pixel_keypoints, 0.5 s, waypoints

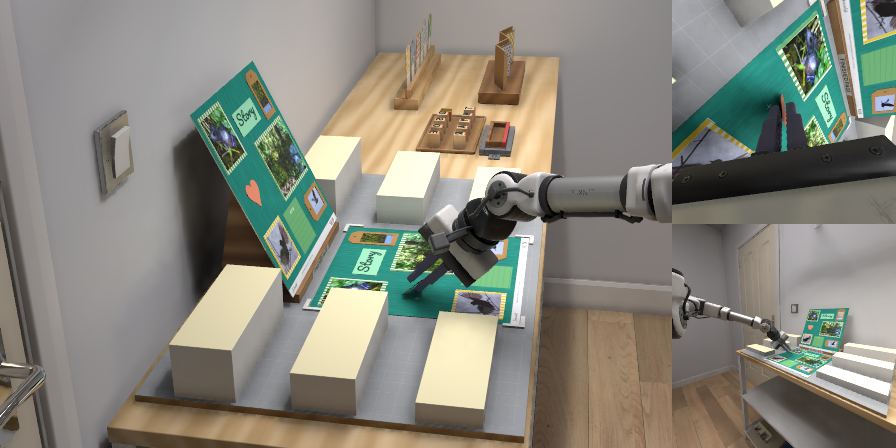R 128 84 1521, -54 55 64, -64 -76 11, 8. Base. Camera 746, -3 -91 -41

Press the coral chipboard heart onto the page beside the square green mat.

R631511498586582498578567498 B500500500
